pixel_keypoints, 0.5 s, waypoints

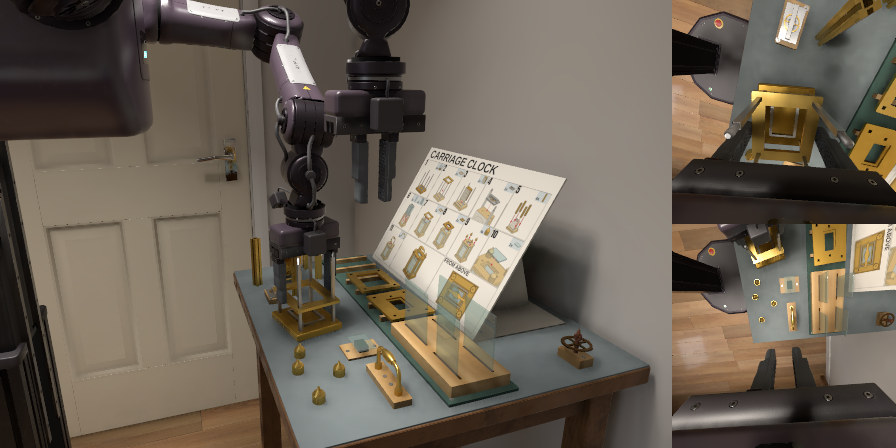R 46 -40 589, 0 96 29, 95 -9 30, 20. L -52 114 828, 0 96 28, 85 -15 50, 82. Base. Camera 411, 0 -96 -28

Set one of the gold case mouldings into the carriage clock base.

R537301500 L468531514491617510446636517 B500500500
